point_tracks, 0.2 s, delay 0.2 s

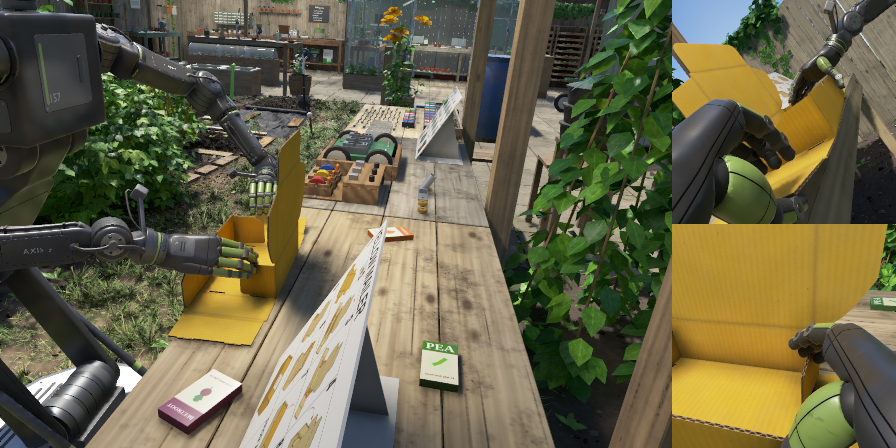R -222 77 1010, 31 42 85, 95 -16 -26, 96, tips 17 -19 119, 21 113 119, 6 113 121, -13 115 117, -28 111 98. L -209 -25 1342, -1 91 -41, -8 41 91, 31, tips 15 -24 124, 21 -69 125, 4 -70 125, -12 -70 122, -28 -72 109. Base. Camera 514, 5 -93 -37
0: (189.5, 238.2, 0.908)
1: (196.9, 266.2, 1.026)
2: (249.5, 258.1, 0.995)
3: (0.017, -0.019, 0.119)
4: (0.021, 0.113, 0.119)
5: (0.006, 0.113, 0.121)
6: (-0.013, 0.115, 0.117)
7: (-0.028, 0.111, 0.098)
10: (258.3, 173.4, 1.391)
11: (255.8, 217.4, 1.365)
12: (254.6, 209.1, 1.319)
13: (0.015, -0.024, 0.124)
14: (0.021, -0.069, 0.125)
15: (0.004, -0.070, 0.125)
16: (-0.012, -0.070, 0.122)
17: (-0.028, -0.072, 0.109)
base: (0.000, 0.000, 0.000)

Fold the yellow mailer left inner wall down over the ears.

0: (190.8, 244.9, 0.913)
1: (195.0, 270.4, 1.031)
2: (248.2, 265.8, 1.003)
3: (0.016, -0.019, 0.119)
5: (-0.012, 0.100, 0.122)
6: (-0.005, 0.107, 0.119)
7: (-0.028, 0.112, 0.097)
10: (258.7, 155.7, 1.355)
11: (253.9, 198.6, 1.314)
12: (252.0, 187.3, 1.271)
